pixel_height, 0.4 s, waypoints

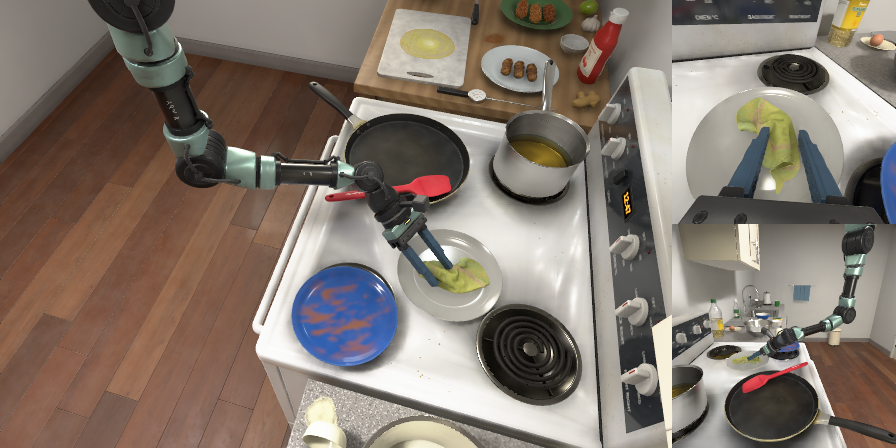R 209 777 425, 62 57 -54, -65 0 -76, 40. Camera 804, 0 82 57, 100 0 0

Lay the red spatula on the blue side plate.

R427245084500493500500
